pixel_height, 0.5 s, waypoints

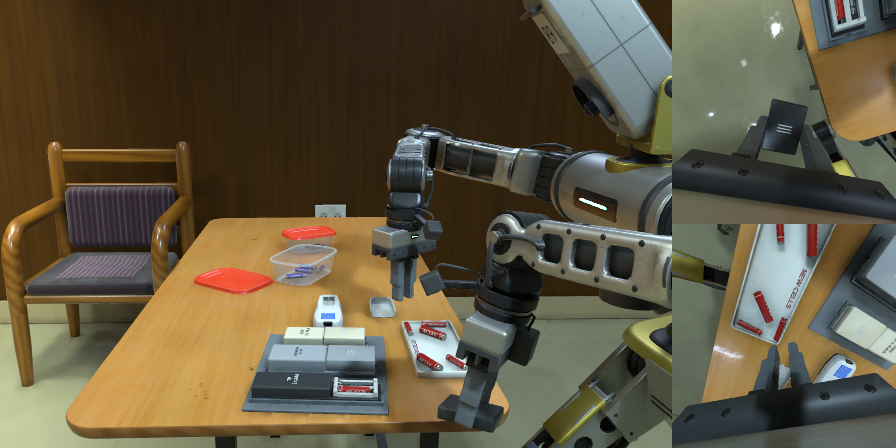R 118 363 1005, 0 100 1, -78 0 -62, 14. L 162 374 641, -20 98 2, 51 9 86, 45. Base. Camera 438, 0 23 97, 100 0 0

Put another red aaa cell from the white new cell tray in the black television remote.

R453330058500519500500 L472405064500500500490 B500500500
